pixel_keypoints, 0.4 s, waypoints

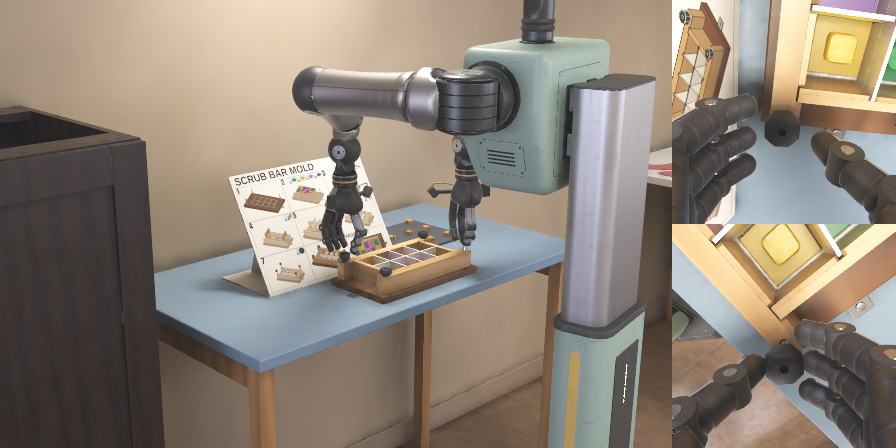R 320 30 2365, 1 96 29, -13 -29 95, 23, tips 0 -21 145, 23 16 146, 0 19 147, -23 17 146. L 23 51 2287, 1 96 28, 70 19 -69, 36, tips 0 27 145, 23 -26 147, 0 -26 147, -23 -26 147. Base. Camera 1638, -1 -96 -28

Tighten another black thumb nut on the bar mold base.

R629453502629524504626520498t500502500i500500500m500496499r500500500 L508468502518544501499535503t500500500i500500500m500499500r500500500 B501500500
